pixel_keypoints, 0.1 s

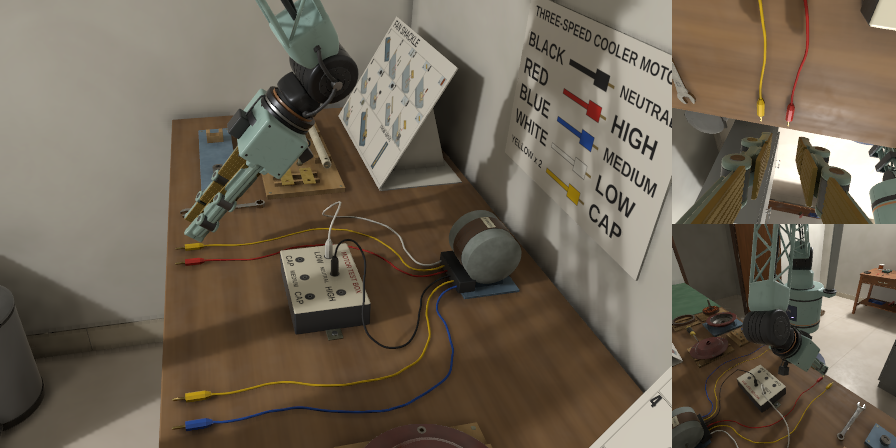R -234 -7 1048, -64 69 35, 19 58 -79, 34. Camera 651, 1 -84 -54

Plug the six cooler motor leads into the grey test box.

R409436522362492510363517509
